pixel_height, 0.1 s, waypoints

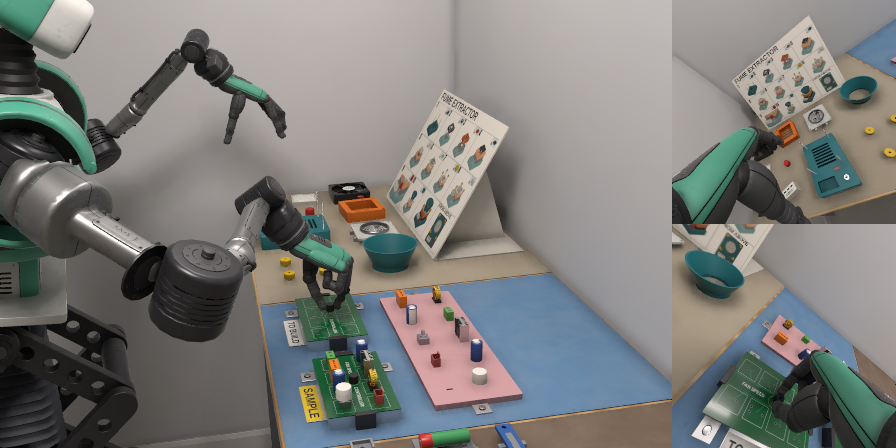R -35 576 1185, -1 100 -1, 99 1 14, 2, tips 15 34 124, 16 58 125, 6 45 63, -10 42 56, -22 42 51. L -190 389 1623, 0 100 0, -95 0 -32, 96, tips 15 12 123, 21 -106 124, 4 -106 125, -13 -107 122, -28 -104 102. Base. Camera 622, -1 35 94, 100 4 0

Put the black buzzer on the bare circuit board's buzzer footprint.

R329302046500500500498t501511497i502489497m500500500r500500500l501499501 L254135233 B500500500
